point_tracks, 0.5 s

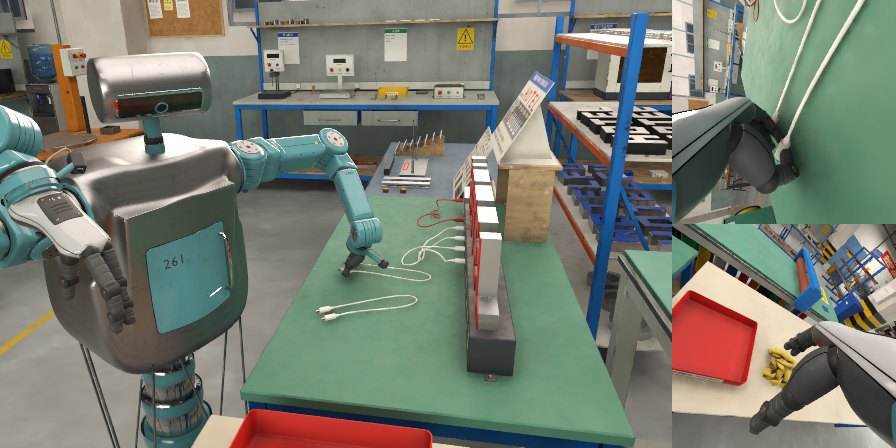R -288 95 642, 3 94 35, 81 18 -55, 96, tips 15 -12 123, 21 106 124, 4 106 125. L 28 142 1557, -47 77 44, -27 35 -90, 3, tips 17 -34 106, 18 -61 107, 6 -44 74. Base. Camera 675, -3 -94 -35
0: (73.2, 207.1, 0.600)
1: (67.1, 290.2, 0.674)
2: (122.0, 315.9, 0.609)
3: (0.015, -0.012, 0.123)
4: (0.021, 0.106, 0.124)
5: (0.004, 0.106, 0.125)
10: (365.1, 240.7, 1.504)
11: (343.7, 273.8, 1.546)
12: (345.8, 270.3, 1.567)
13: (0.017, -0.034, 0.106)
14: (0.018, -0.061, 0.107)
15: (0.006, -0.044, 0.074)
base: (0.000, 0.000, 0.000)

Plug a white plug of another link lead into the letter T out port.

0: (74.2, 206.7, 0.600)
1: (67.8, 289.9, 0.674)
2: (122.8, 315.6, 0.610)
10: (365.1, 242.3, 1.505)
11: (343.7, 275.0, 1.548)
12: (345.5, 272.1, 1.566)
13: (0.020, -0.052, 0.095)
14: (0.021, -0.044, 0.097)
15: (0.006, -0.044, 0.069)
